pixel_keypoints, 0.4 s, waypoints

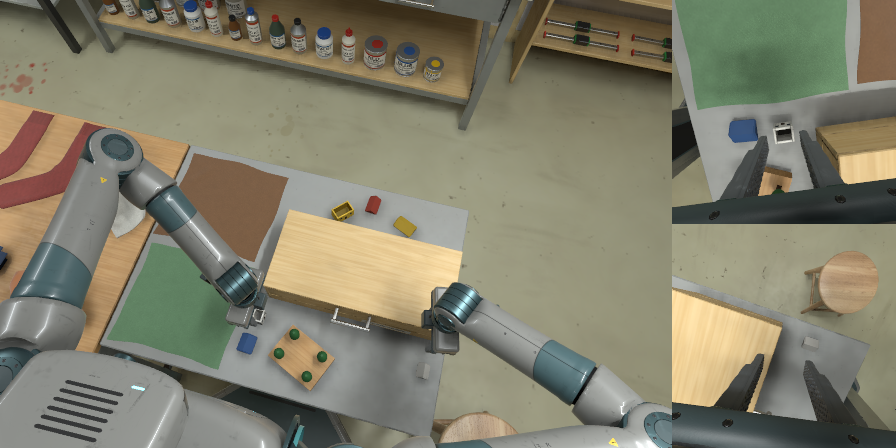R 220 254 1096, -1 40 92, -8 91 -40, 60. L -204 223 1204, 0 40 92, 26 -89 39, 48. Base. Camera 1265, 0 -40 -92

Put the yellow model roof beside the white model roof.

R598568542582567537593614539 L409606479422606481413644481 B500500500
